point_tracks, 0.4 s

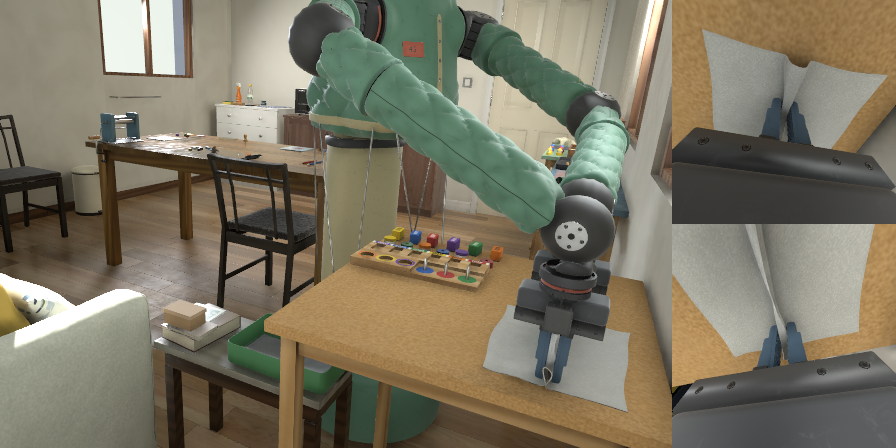R 301 207 696, -5 96 27, 87 18 -45, 11. L 377 172 828, -5 96 28, 87 18 -45, 11. Base. Camera 1151, 5 -96 -28
0: (563.2, 291.0, 0.663)
1: (536.5, 365.8, 0.703)
2: (559.7, 372.6, 0.689)
10: (571.9, 258.3, 0.795)
11: (568.7, 327.6, 0.821)
12: (549.0, 322.7, 0.835)
base: (0.000, 0.000, 0.000)

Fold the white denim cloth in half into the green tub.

0: (562.8, 293.3, 0.663)
1: (537.9, 368.4, 0.702)
2: (557.2, 374.1, 0.691)
10: (571.6, 260.5, 0.797)
11: (566.8, 329.2, 0.824)
12: (550.3, 325.0, 0.836)
